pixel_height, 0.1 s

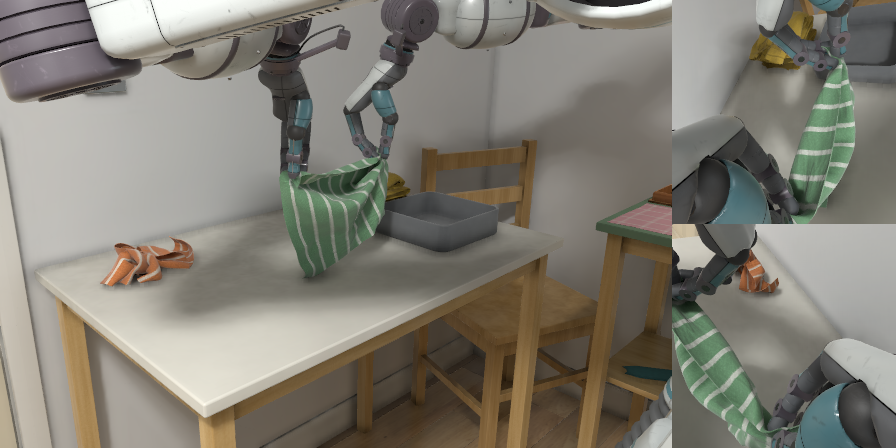R 90 224 1160, 30 95 -13, -87 33 37, 0, tips 24 57 149, 33 71 154, 6 66 152. L -68 224 1008, 0 95 -31, 2 -31 -95, 0, tips 19 -56 150, 30 -68 154, 5 -67 155. Camera 439, 0 30 95, 100 0 0

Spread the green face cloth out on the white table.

R376157201500500500500t502525487i496478490m500493496 L289175200499499500500t507472486i499525488m502513493
